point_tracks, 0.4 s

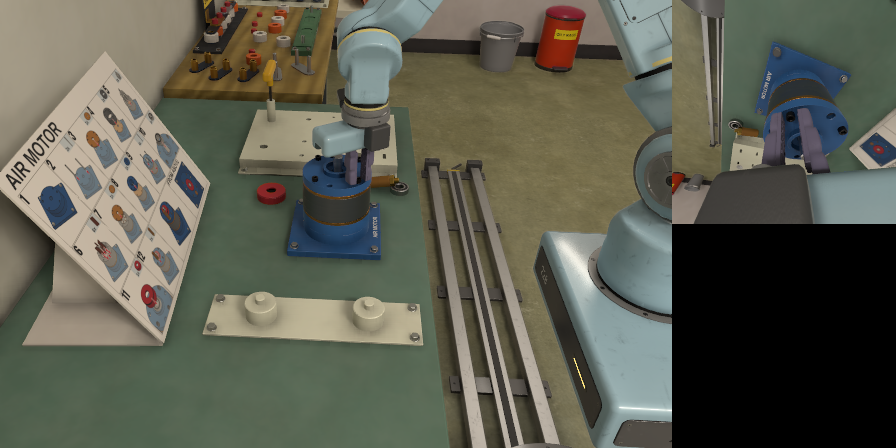R 41 -79 906, -2 81 58, -87 28 -41, 15. Base. Camera 574, 2 -81 -58
0: (365.4, 98.1, 0.837)
1: (371.2, 168.8, 0.914)
2: (351.9, 174.3, 0.899)
base: (0.000, 0.000, 0.000)

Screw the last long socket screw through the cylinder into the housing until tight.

0: (361.6, 98.0, 0.839)
1: (360.3, 165.7, 0.922)
2: (355.7, 176.8, 0.895)
